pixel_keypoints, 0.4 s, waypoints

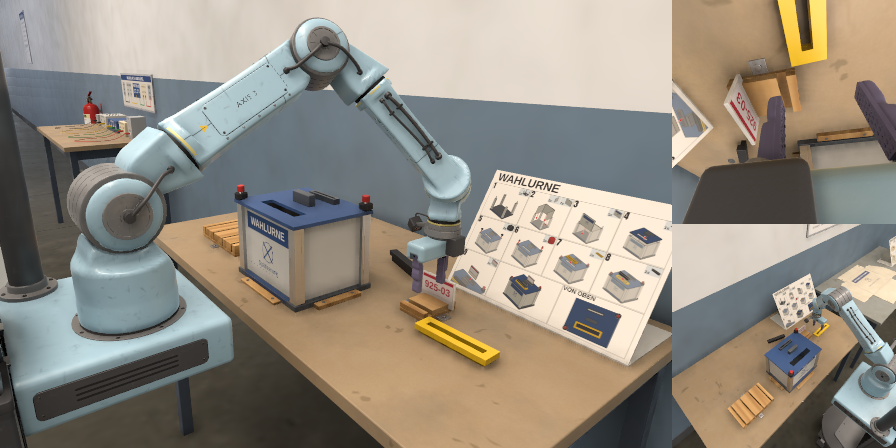R 203 105 952, -1 95 31, -79 18 -59, 57. Camera 1297, 1 -95 -31

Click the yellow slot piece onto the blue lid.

R633554457640632460614650457
